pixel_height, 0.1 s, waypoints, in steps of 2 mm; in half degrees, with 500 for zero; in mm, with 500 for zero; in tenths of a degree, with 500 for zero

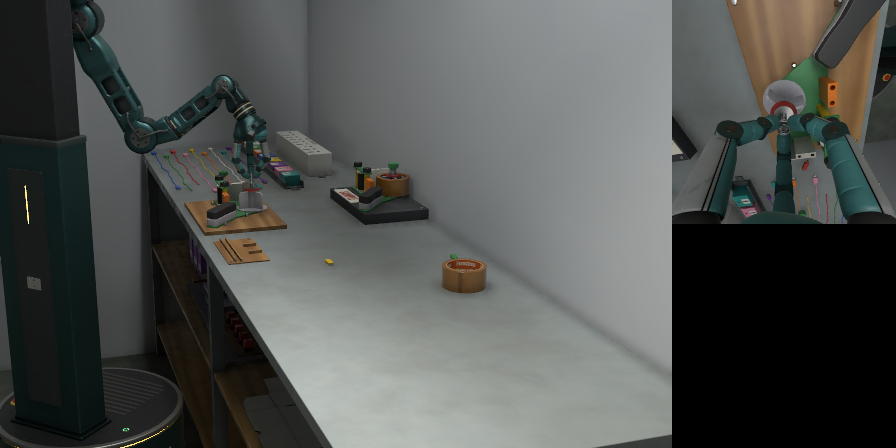R -235 608 2674, 0 100 -1, -92 1 39, 12, tips 0 -14 152, 12 7 152, -13 8 152. Base. Camera 1526, 0 27 96, 100 0 0

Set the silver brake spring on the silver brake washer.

R250174456501501500488t500506497i493496496m506495497 B500500499
